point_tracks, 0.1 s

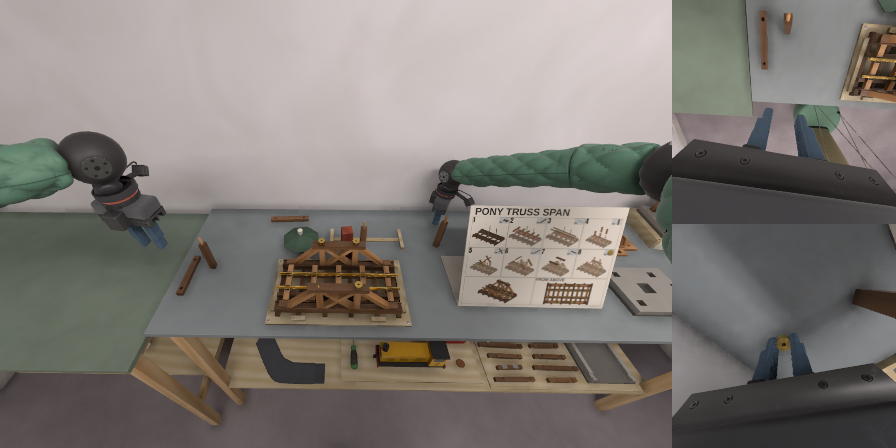R 388 -17 1021, 0 73 69, -51 59 -63, 18. L -412 39 594, 0 73 69, 98 12 -13, 32. Base. Head 1 43. Camera 1598, 0 -73 -69
0: (444.3, 193.7, 0.938)
1: (436.8, 215.9, 1.033)
2: (434.2, 221.6, 1.009)
10: (121.9, 198.3, 0.511)
11: (162.0, 241.9, 0.591)
12: (141.4, 239.0, 0.597)
base: (0.000, 0.000, 0.000)
head: (0.025, 0.750)

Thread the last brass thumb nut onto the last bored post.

0: (444.7, 185.7, 0.900)
1: (436.1, 210.8, 0.989)
2: (435.1, 213.9, 0.976)
10: (121.6, 198.3, 0.511)
11: (161.9, 242.0, 0.590)
12: (141.3, 239.0, 0.597)
head: (0.023, 0.749)
